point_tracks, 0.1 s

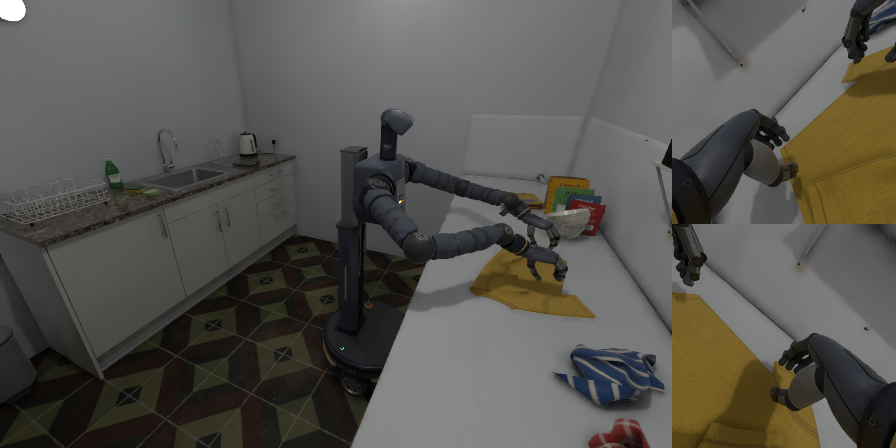R 713 174 1022, 38 88 28, 88 -25 -41, 34, tips 15 22 124, 21 72 125, 4 72 125, -12 72 121, -27 74 109. L 829 89 1211, 24 96 11, -57 5 82, 35, tips 15 -22 124, 21 -72 125, 4 -72 125, -13 -71 122, -28 -74 109. Base. Camera 1525, -1 -91 -41
0: (539.4, 243.8, 0.989)
1: (536.8, 275.9, 1.033)
2: (555.6, 273.1, 1.011)
3: (0.015, 0.022, 0.124)
4: (0.021, 0.072, 0.125)
5: (0.004, 0.072, 0.125)
6: (-0.012, 0.072, 0.121)
7: (-0.027, 0.074, 0.109)
10: (537.4, 216.2, 1.197)
11: (534.9, 245.1, 1.233)
12: (550.4, 245.3, 1.188)
13: (0.015, -0.022, 0.124)
14: (0.021, -0.072, 0.125)
15: (0.004, -0.072, 0.125)
16: (-0.013, -0.071, 0.122)
17: (-0.028, -0.074, 0.109)
base: (0.000, 0.000, 0.000)

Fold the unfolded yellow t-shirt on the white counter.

0: (537.2, 244.4, 0.982)
1: (534.5, 276.9, 1.026)
2: (553.4, 274.2, 1.003)
10: (536.5, 217.2, 1.189)
11: (534.0, 246.3, 1.224)
12: (549.5, 246.6, 1.179)
13: (0.015, -0.021, 0.124)
base: (0.004, 0.000, 0.010)
